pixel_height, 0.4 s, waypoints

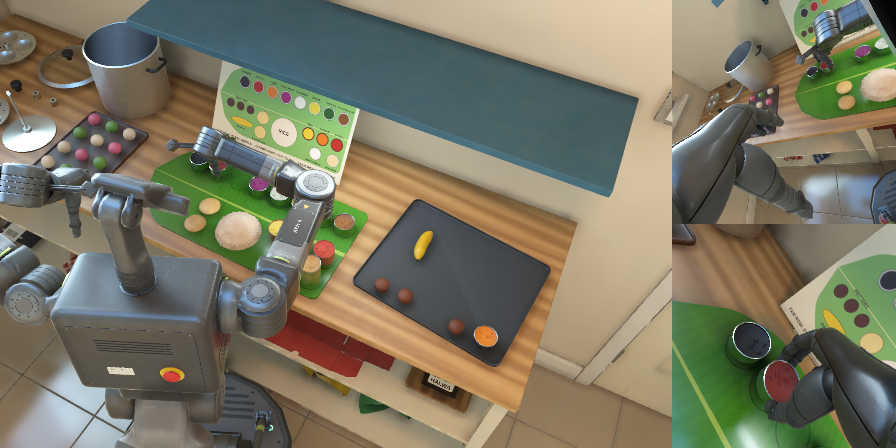R -300 1264 1154, 0 100 1, -3 -1 100, 48, tips 15 15 124, 23 78 125, 6 78 125, -10 42 56, -22 42 51. L -493 983 766, 0 100 0, -5 0 -100, 96, tips 15 12 123, 21 -106 124, 4 -106 125, -13 -107 122, -28 -104 102. Base. Camera 1307, 2 80 60, 100 -3 0

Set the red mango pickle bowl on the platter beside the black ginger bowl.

R218165034500500500502t500499500i500501500m500501500r499500500l501499501 L084208324 B500500500
